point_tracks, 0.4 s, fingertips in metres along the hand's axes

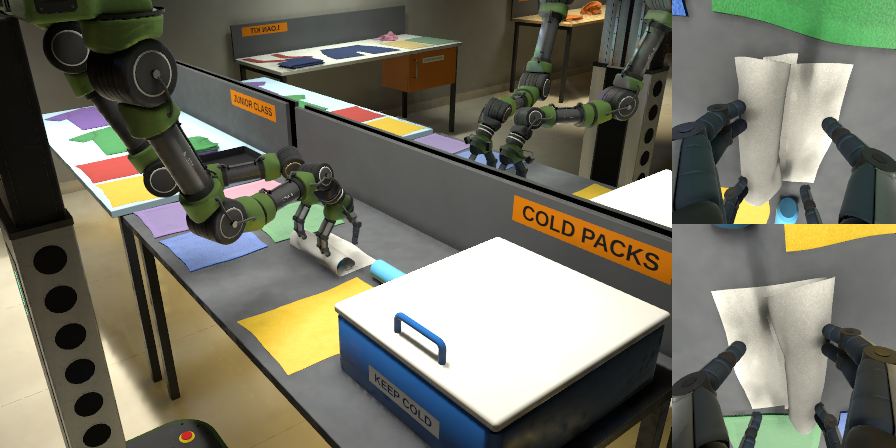R 12 59 1724, 4 91 42, -82 27 -51, 84, tips 0 -52 145, 12 49 147, -12 50 147. L -59 14 1824, 4 91 42, 82 -27 51, 84, tips 0 52 145, 12 -49 147, -12 -49 147. Base. Camera 1644, -4 -91 -42
0: (337.6, 205.0, 1.673)
1: (353.9, 238.8, 1.750)
2: (323.9, 249.3, 1.697)
3 thumb: (0.000, -0.052, 0.145)
4 index: (0.012, 0.049, 0.147)
5 middle: (-0.012, 0.050, 0.147)
10: (313.1, 190.4, 1.773)
11: (329.5, 223.0, 1.850)
12: (300.5, 232.4, 1.797)
13 thumb: (0.000, 0.052, 0.145)
14 index: (0.012, -0.049, 0.147)
15 middle: (-0.012, -0.049, 0.147)
base: (0.000, 0.000, 0.000)

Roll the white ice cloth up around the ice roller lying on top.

0: (337.5, 205.0, 1.673)
1: (353.7, 238.7, 1.750)
2: (323.9, 249.2, 1.697)
4 index: (0.012, 0.048, 0.147)
10: (312.9, 190.7, 1.773)
11: (329.3, 223.2, 1.850)
12: (300.6, 232.7, 1.798)
14 index: (0.012, -0.050, 0.147)
15 middle: (-0.012, -0.048, 0.147)
